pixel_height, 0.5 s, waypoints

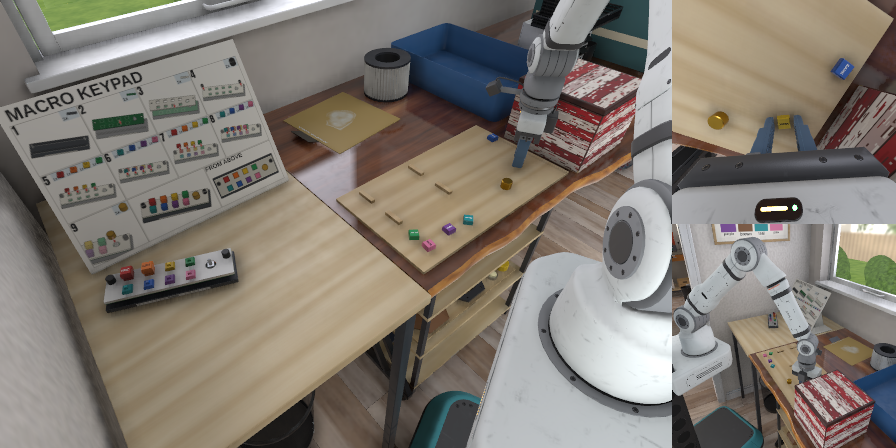R 380 552 761, 0 100 1, 40 -1 92, 28. Base. Camera 577, -3 70 72, 100 4 0

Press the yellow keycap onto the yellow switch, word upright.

R518156025500500500472 B500500500
